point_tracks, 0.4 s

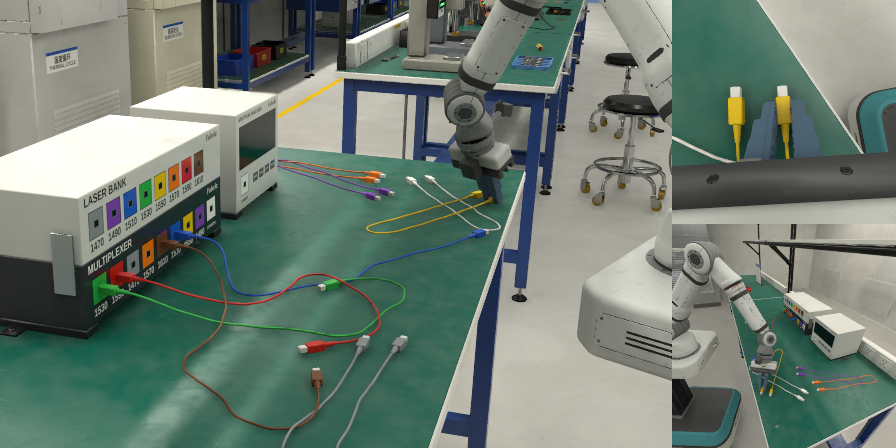R 300 -56 1772, 33 72 61, 70 24 -67, 12. Base. Camera 521, 3 -95 -32
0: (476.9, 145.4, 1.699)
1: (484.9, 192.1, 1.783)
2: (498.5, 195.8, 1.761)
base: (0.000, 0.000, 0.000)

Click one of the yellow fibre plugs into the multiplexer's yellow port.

0: (476.2, 140.5, 1.691)
1: (485.7, 188.1, 1.772)
2: (494.6, 190.4, 1.759)
